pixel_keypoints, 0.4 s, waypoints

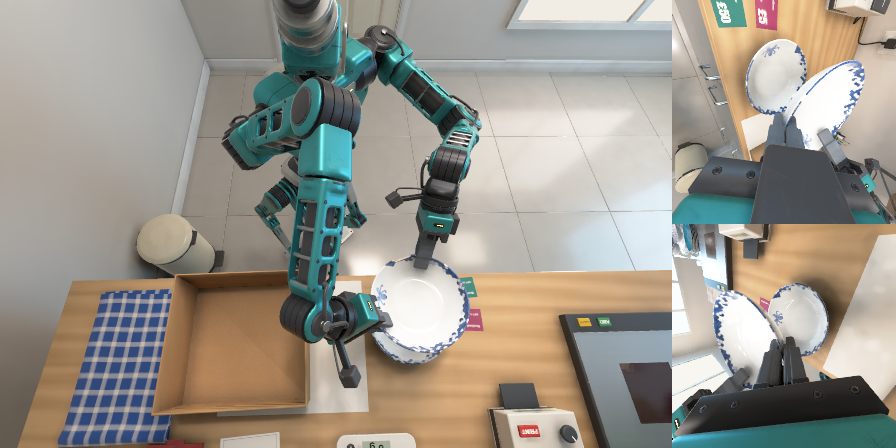R 90 191 596, 64 27 72, -71 58 41, 8. L 180 78 649, -12 89 44, -12 42 -90, 6. Camera 805, 2 -41 -91

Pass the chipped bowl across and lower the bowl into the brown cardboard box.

R506641499549640502540647496 L599476501585564482582544518
